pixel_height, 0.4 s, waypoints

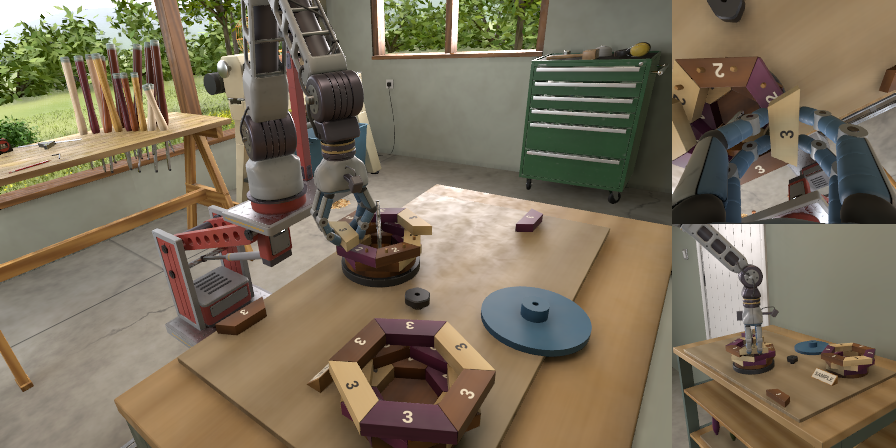R -13 361 718, -1 100 1, -94 0 -34, 28, tips 18 -22 146, 18 22 146, -18 22 146, -18 -22 146. Base. Camera 472, -4 43 90, 100 8 0

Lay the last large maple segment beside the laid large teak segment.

R345235100500499500485t500506498i500491498m500490497r500509497 B500500500
